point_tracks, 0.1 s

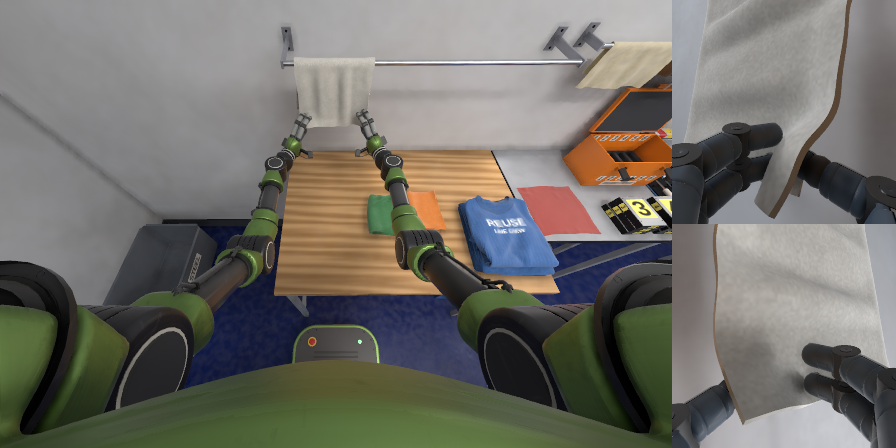R 93 -402 839, -47 -87 -13, 1 14 -99, 23, tips 0 -20 143, 12 21 145, -12 21 145. L -108 -395 836, 47 -88 -12, -1 -14 99, 0, tips 0 4 136, 12 -10 141, -12 -9 141. Base. Head 0 60. Camera 1681, 0 -50 -87
0: (374.1, 145.1, 0.855)
1: (359.2, 117.5, 0.861)
2: (360.6, 113.7, 0.818)
3: (0.000, -0.020, 0.143)
4: (0.012, 0.021, 0.145)
5: (-0.012, 0.021, 0.145)
10: (291.8, 146.7, 0.851)
11: (306.3, 118.0, 0.846)
12: (305.7, 116.3, 0.826)
13: (0.000, 0.004, 0.136)
14: (0.012, -0.010, 0.141)
15: (-0.012, -0.009, 0.141)
base: (0.000, 0.000, 0.000)
head: (-0.002, 1.049)

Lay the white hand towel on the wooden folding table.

0: (373.9, 145.7, 0.858)
1: (359.5, 117.2, 0.853)
2: (360.1, 115.4, 0.833)
3: (0.000, 0.009, 0.129)
4: (0.012, -0.003, 0.136)
5: (-0.012, -0.003, 0.136)
10: (291.5, 146.7, 0.851)
11: (306.0, 118.0, 0.846)
12: (305.4, 116.3, 0.827)
13: (0.000, -0.001, 0.136)
14: (0.012, -0.001, 0.140)
15: (-0.012, -0.001, 0.140)
